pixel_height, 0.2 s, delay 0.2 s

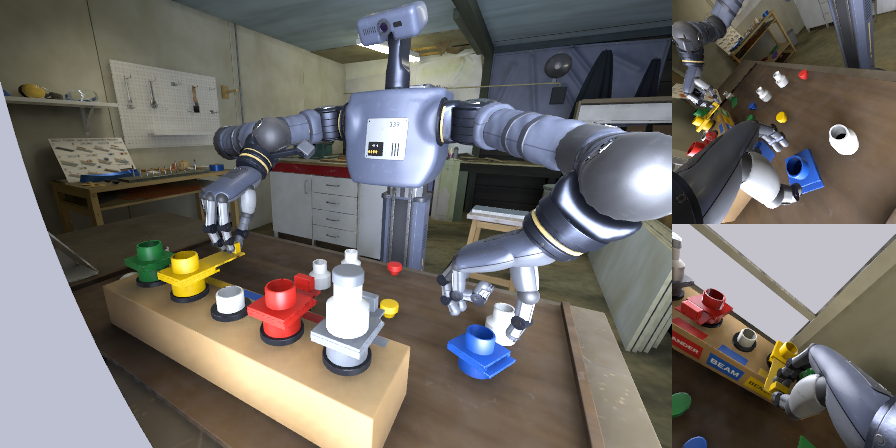R -179 185 489, -6 98 -16, -51 -17 -84, 7, tips 16 33 124, 24 54 126, 7 55 126, -10 43 56, -22 42 51. L 194 231 345, -1 100 0, 63 0 -78, 57, tips 15 -11 124, 23 -82 125, 7 -82 125, -10 -40 66, -22 -39 59. Base. Camera 321, 0 29 96, 100 0 0

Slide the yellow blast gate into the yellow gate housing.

R226244136497500502493t502518494i498492497m499492496r500500500l500500500 L483315090500500500501t500501500i500500500m500500500r500500500l500500500 B500500500
